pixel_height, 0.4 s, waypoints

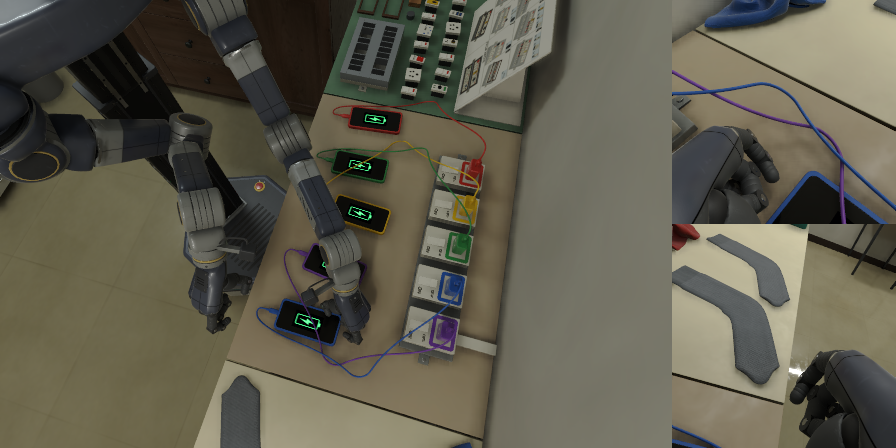R -227 757 115, 28 95 -12, -45 2 -89, 32, tips 16 14 108, 15 79 109, 6 43 74, -10 40 66, -21 39 60. L -35 898 89, -41 90 -18, -68 -17 71, 31, tips 10 -14 110, 16 -76 108, 6 -44 74, -10 -40 66, -21 -39 59. Base. Camera 920, -4 93 36, 100 4 0

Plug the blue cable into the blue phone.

R235306171499499499501t500500500i500500500m500500499r500500500l501500500 L327314103500501500501t505500499i500497501m500500500r500500500l501501500 B500500500
